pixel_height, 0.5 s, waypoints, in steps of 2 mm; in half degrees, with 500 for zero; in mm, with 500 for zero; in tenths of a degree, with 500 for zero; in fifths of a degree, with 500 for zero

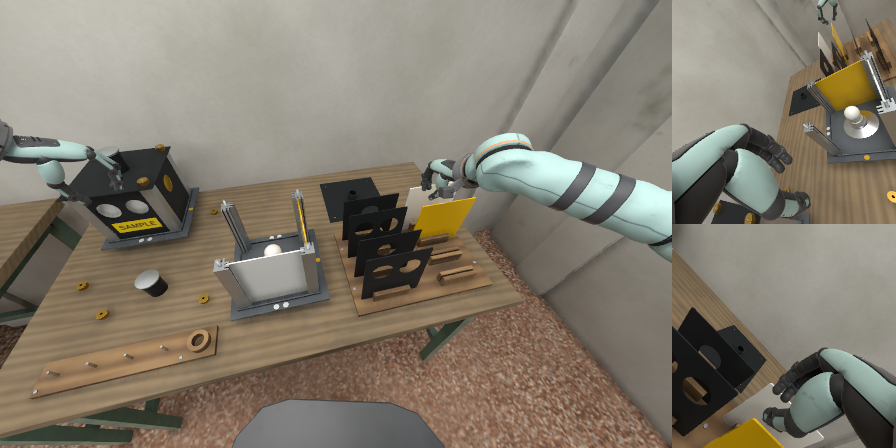R 221 372 445, -4 98 17, -23 -18 96, 16, tips 13 25 104, 18 53 105, 4 54 105. L -412 271 324, 0 100 0, -60 0 -80, 34, tips 13 -16 104, 18 -63 106, 3 -62 105. Base. Head 2 42. Camera 1394, 0 74 67, 100 0 0

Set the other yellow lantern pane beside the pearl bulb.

R453192493500501500501t500500500i500499500m500500500 L099191561500500500501t500500500i500500500m500500500 B500500500 E501500
